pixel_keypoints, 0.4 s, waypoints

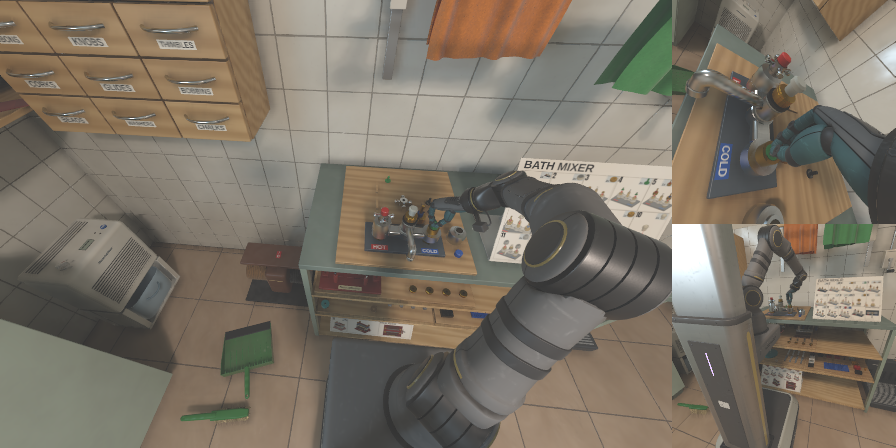R 285 -1 702, 0 63 78, -75 -51 42, 0, tips 15 35 104, 18 43 105, 3 45 106. Base. Camera 1405, 0 -63 -77

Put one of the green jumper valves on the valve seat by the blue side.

R613452501604503494592492507t498488501i500513501m500511500 B500500500
